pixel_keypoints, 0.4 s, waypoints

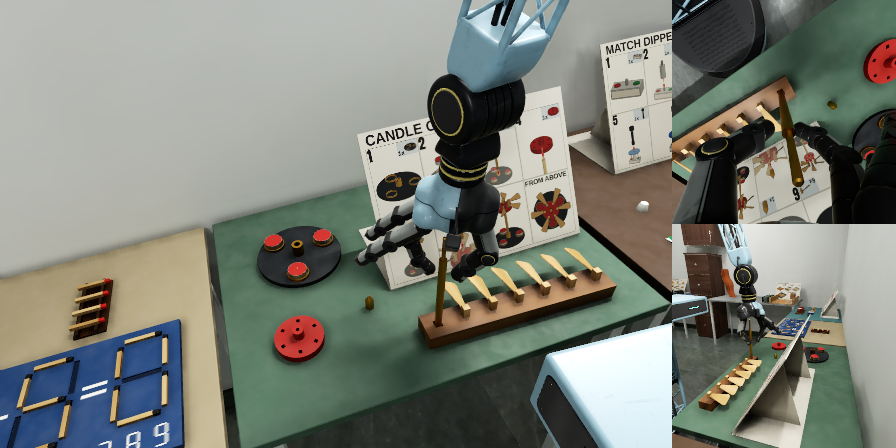R 170 67 693, 3 75 66, -95 -18 25, 23, tips 0 -25 176, 30 125 157, 0 22 178, -30 124 157. Camera 653, -10 -76 -64

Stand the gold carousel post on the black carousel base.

R616486479618577482592570480t500501500i500500500m500499500r500500500
